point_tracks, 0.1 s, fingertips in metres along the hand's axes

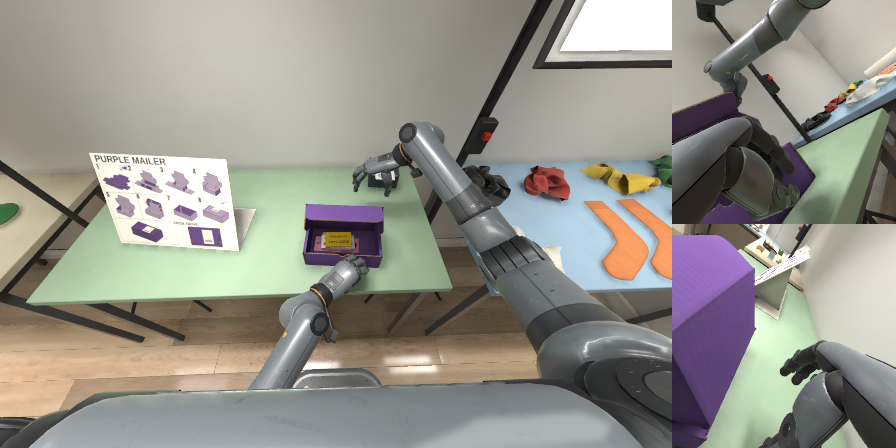R 116 -113 731, -5 61 79, -96 -25 13, 84, tips 17 -4 123, 28 97 125, 6 97 125, -17 97 121. L 70 148 658, 47 8 88, -52 83 20, 13, tips 17 -32 124, 25 -62 125, 6 -62 125, -14 -62 121. Base. Head -1 52. Camera 661, 0 -61 -79
0: (378.2, 157.6, 0.636)
1: (386.4, 192.1, 0.724)
2: (355.2, 184.9, 0.737)
3 thumb: (0.017, -0.004, 0.123)
4 index: (0.028, 0.097, 0.125)
5 middle: (0.006, 0.097, 0.125)
6 ring: (-0.017, 0.097, 0.121)
10: (340.5, 279.1, 0.552)
11: (355.9, 277.9, 0.661)
12: (362.0, 269.1, 0.654)
13 thumb: (0.017, -0.032, 0.124)
14 index: (0.025, -0.062, 0.125)
15 middle: (0.006, -0.062, 0.125)
16 ring: (-0.014, -0.062, 0.121)
base: (0.000, 0.000, 0.000)
head: (-0.024, 0.908)

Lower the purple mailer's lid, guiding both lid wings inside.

0: (394.6, 148.5, 0.607)
1: (393.5, 186.0, 0.704)
2: (362.3, 174.1, 0.702)
3 thumb: (0.017, -0.004, 0.124)
4 index: (0.028, 0.098, 0.125)
5 middle: (0.006, 0.098, 0.125)
6 ring: (-0.017, 0.098, 0.121)
10: (330.7, 282.7, 0.533)
11: (348.7, 282.6, 0.640)
12: (356.3, 272.5, 0.632)
13 thumb: (0.017, -0.030, 0.124)
14 index: (0.025, -0.064, 0.125)
15 middle: (0.006, -0.065, 0.125)
16 ring: (-0.014, -0.065, 0.121)
head: (-0.027, 0.908)
